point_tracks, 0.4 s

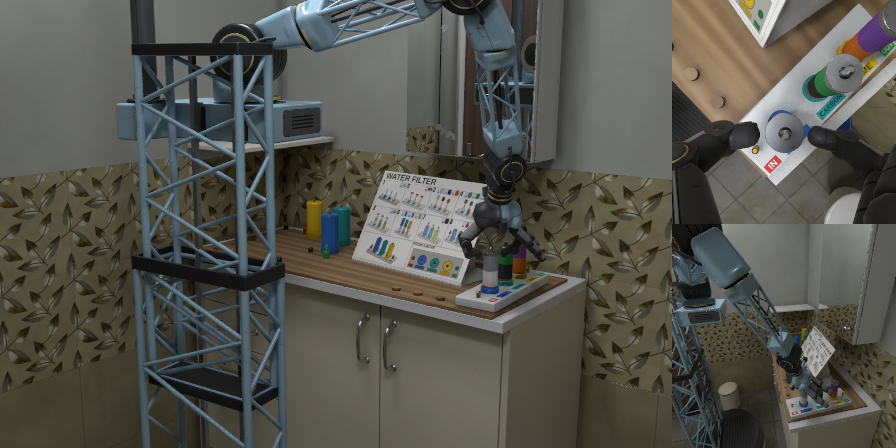R 393 81 2053, -1 81 59, 99 -5 8, 48, tips 0 -37 158, 30 122 159, 0 35 160, -30 122 159. Base. Camera 1493, 0 -98 -20
0: (495.6, 216.3, 1.982)
1: (476.6, 255.5, 2.050)
2: (502.9, 253.9, 2.056)
3: (0.000, -0.037, 0.158)
4: (0.030, 0.122, 0.159)
5: (0.000, 0.035, 0.160)
6: (-0.030, 0.122, 0.159)
base: (0.000, 0.000, 0.000)

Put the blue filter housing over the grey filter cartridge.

0: (496.4, 216.6, 1.974)
1: (477.1, 255.9, 2.042)
2: (503.9, 254.4, 2.047)
3: (0.000, -0.038, 0.158)
4: (0.030, 0.124, 0.157)
6: (-0.030, 0.124, 0.157)
